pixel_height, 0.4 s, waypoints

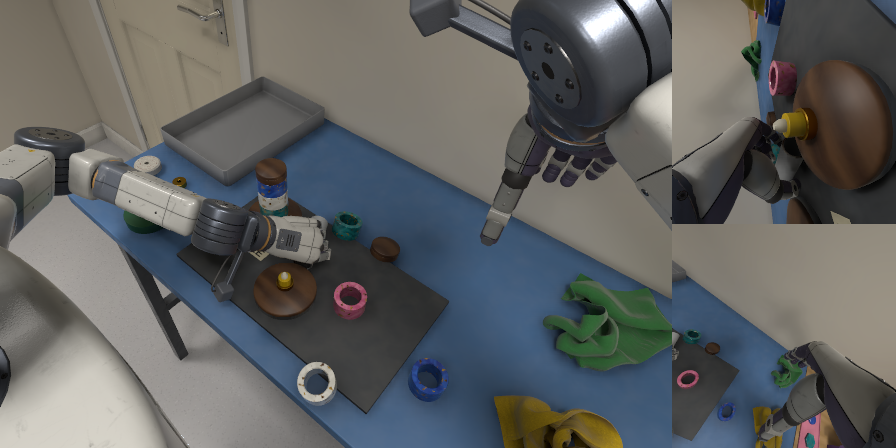R 186 269 285, 0 100 0, 63 0 78, 96, tips 15 -12 123, 21 106 124, 4 106 125, -13 107 122, -28 104 102. L -18 642 517, 17 73 66, -97 0 25, 33, tips 15 -14 124, 15 -80 126, 7 -44 74, -10 -40 66, -21 -39 60. Camera 675, 4 74 67, 100 -5 0

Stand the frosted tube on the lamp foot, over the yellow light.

R518195406 L308245033500500500491t500493500i500510500m500500500r500500499l500500500
